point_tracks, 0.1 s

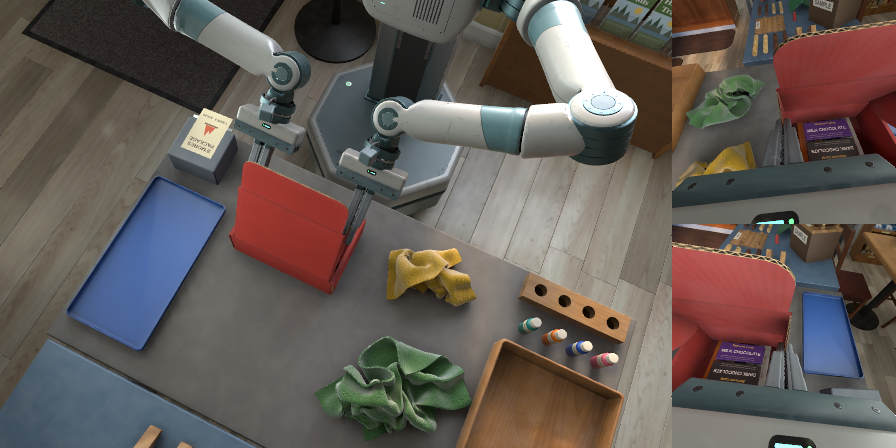R -178 -67 1146, -35 84 41, -89 -43 13, 2. L 22 25 1120, -33 85 40, -91 -40 10, 2. Base. Camera 1224, 5 -35 -93
0: (265.6, 137.7, 1.097)
1: (253.0, 192.7, 1.145)
2: (243.6, 188.2, 1.148)
10: (367.1, 182.9, 1.071)
11: (340.8, 233.3, 1.121)
12: (350.8, 237.7, 1.119)
base: (0.000, 0.000, 0.000)

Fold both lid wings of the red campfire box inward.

0: (272.5, 134.8, 1.139)
1: (256.3, 190.0, 1.167)
2: (247.9, 186.1, 1.169)
10: (371.3, 178.8, 1.113)
11: (343.9, 230.4, 1.142)
12: (352.8, 234.4, 1.140)
